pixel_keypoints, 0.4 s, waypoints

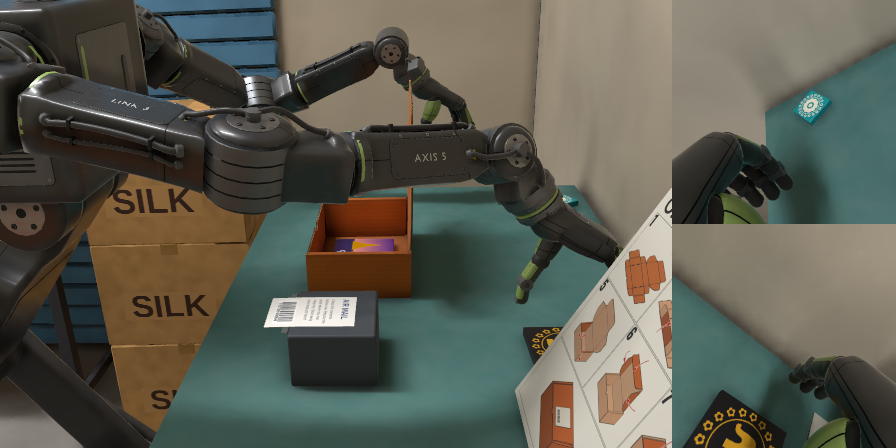R 303 93 871, 5 93 37, 100 -2 -9, 96, tips 15 -19 119, 21 113 120, 4 113 121, -13 114 117, -28 110 99. L 222 -162 1386, 5 93 36, -98 11 -14, 47, tips 15 -16 124, 21 -78 126, 4 -77 126, -12 -78 121, -28 -80 109. Base. Camera 1297, -5 -93 -38

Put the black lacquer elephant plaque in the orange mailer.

R738561537686685535777684535t500500500i500500499m500501500r500500500l500501499 L609290500593381500624377500t500500500i500501500l500500500 B500500500
